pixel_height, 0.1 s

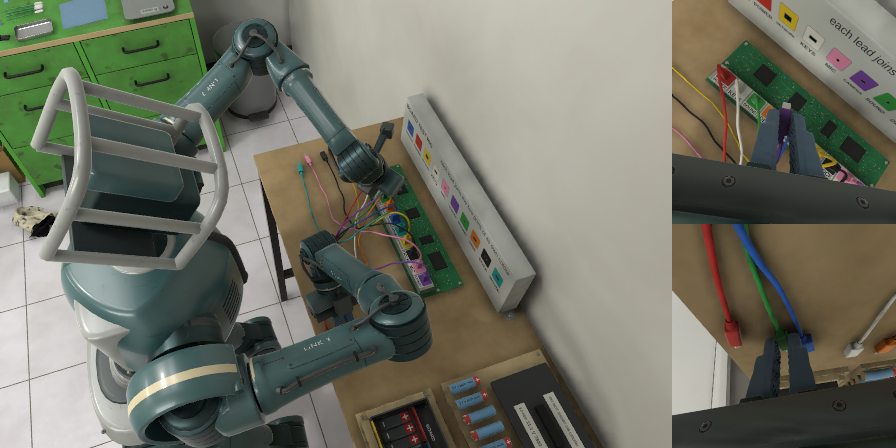R 27 1093 470, 28 81 -51, 88 -1 48, 10. L 119 952 763, 38 82 43, 74 1 -67, 12. Base. Camera 1112, 0 82 57, 100 0 0

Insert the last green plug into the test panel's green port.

R348335017500500501490 L409188155500518499488 B500500500
